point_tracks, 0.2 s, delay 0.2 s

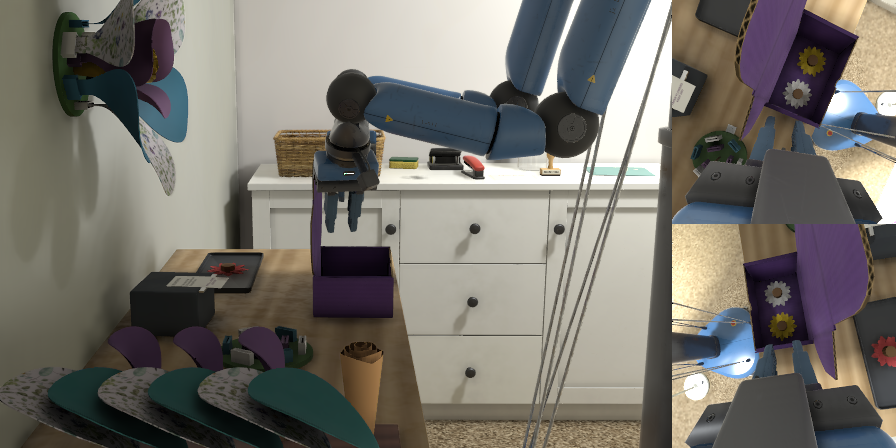R 29 -58 1668, -1 95 -32, -100 0 3, 26. L 9 -4 1430, -7 82 56, 98 -5 18, 26. Base. Camera 1253, 0 -98 -21
0: (350.6, 135.0, 1.706)
1: (362.2, 192.8, 1.667)
2: (338.2, 192.8, 1.669)
10: (345.6, 157.1, 1.362)
11: (354.2, 220.1, 1.434)
12: (326.3, 221.4, 1.426)
base: (0.000, 0.000, 0.000)

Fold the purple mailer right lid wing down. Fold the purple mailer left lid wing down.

0: (327.1, 120.2, 1.754)
1: (336.8, 175.7, 1.715)
2: (316.5, 175.9, 1.716)
10: (311.6, 149.6, 1.300)
11: (327.3, 210.5, 1.379)
12: (301.7, 210.8, 1.380)
